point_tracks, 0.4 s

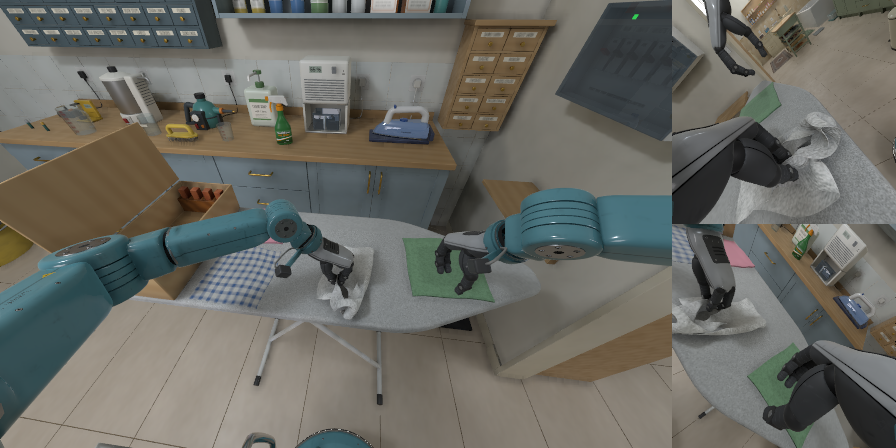R 235 110 457, 3 84 55, -15 -54 83, 40, tips 15 19 124, 21 74 125, 4 74 125. L 3 140 563, 0 73 68, -100 6 -6, 0, tips 16 -40 125, 22 -52 126, 4 -49 126. Base. Head 6 43. Camera 1395, 0 -73 -68
0: (468.0, 228.3, 0.391)
1: (459.4, 288.2, 0.432)
2: (442.3, 266.5, 0.481)
3: (0.015, 0.019, 0.124)
4: (0.021, 0.074, 0.125)
5: (0.004, 0.074, 0.125)
10: (336.2, 247.3, 0.482)
11: (332.0, 279.1, 0.563)
12: (340.0, 278.5, 0.564)
13: (0.016, -0.040, 0.125)
14: (0.022, -0.052, 0.126)
15: (0.004, -0.049, 0.126)
base: (0.000, 0.000, 0.000)
head: (0.101, 0.752)

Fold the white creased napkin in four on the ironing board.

0: (467.9, 228.3, 0.391)
1: (459.2, 288.2, 0.432)
2: (442.2, 266.5, 0.482)
3: (0.015, 0.020, 0.124)
10: (335.6, 236.7, 0.468)
11: (331.4, 270.8, 0.549)
12: (339.6, 270.3, 0.550)
13: (0.017, -0.060, 0.118)
14: (0.020, -0.040, 0.121)
15: (0.005, -0.042, 0.123)
